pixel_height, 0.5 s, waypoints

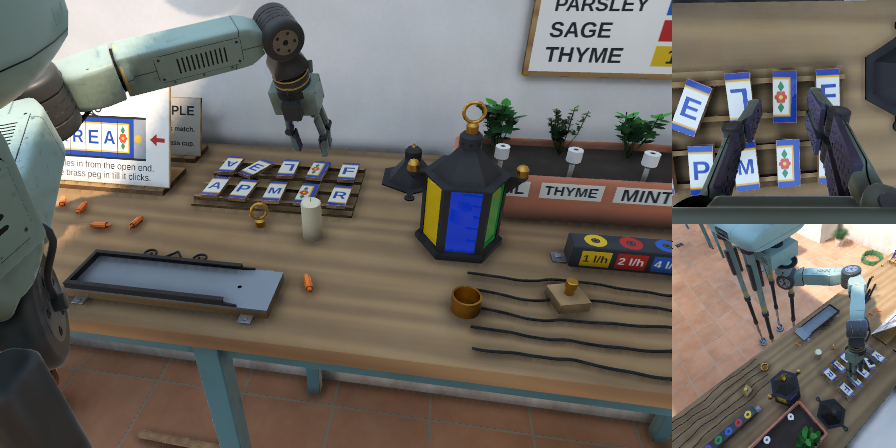R -60 393 888, 15 92 35, 97 -6 -24, 47. Base. Camera 482, -2 55 83, 100 3 0

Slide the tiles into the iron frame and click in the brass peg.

R317159042459500517500 B500500500
